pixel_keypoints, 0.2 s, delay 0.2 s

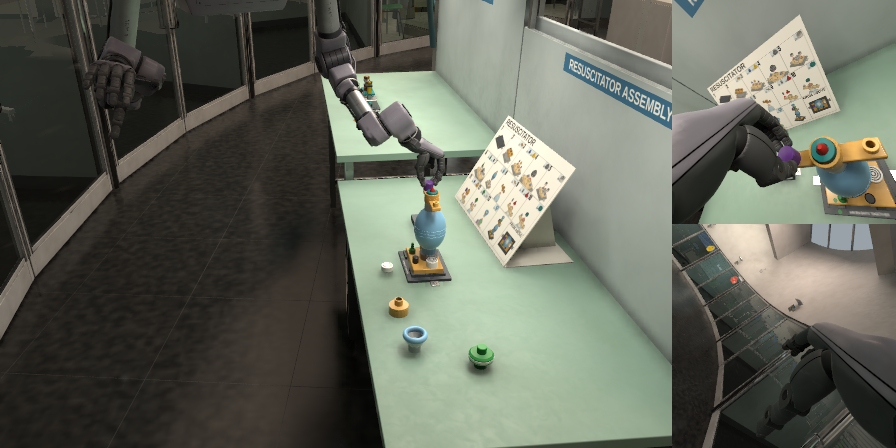R -390 -190 1068, 1 93 -38, 38 -35 -85, 96, tips 15 -12 123, 26 105 124, 5 106 125, -16 106 122, -40 102 103. L 263 -121 1695, 2 89 46, -90 21 -38, 20, tips 15 -28 124, 22 -62 125, 5 -64 125, -11 -40 63, -27 -38 57. Base. Camera 916, -2 -89 -45

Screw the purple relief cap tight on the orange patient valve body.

R290257500t500500500 L593375500587434507595436493t502481494i499510496m500508497r500499495l500500497 B500500500
